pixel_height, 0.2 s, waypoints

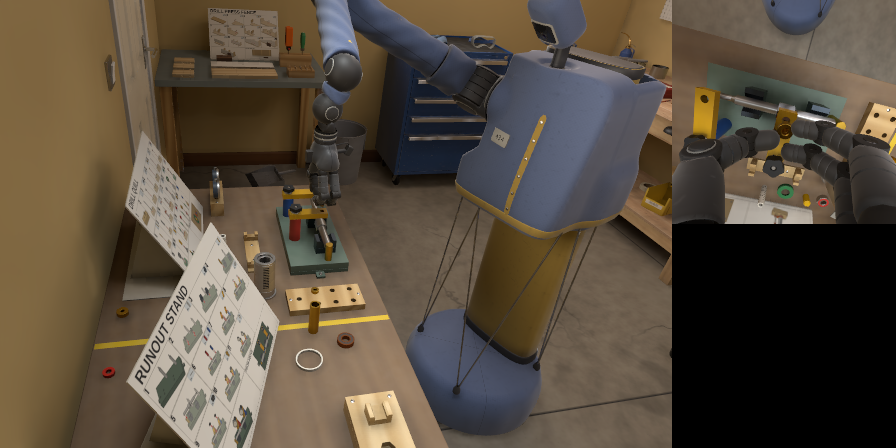R 12 688 1205, -1 100 0, 40 1 -92, 7, tips 0 -17 159, 15 18 161, -15 7 159. Base. Camera 845, 4 53 84, 100 -8 0

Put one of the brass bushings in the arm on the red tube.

R319201151500500500493t500503498i500495498m500501500 B500500500
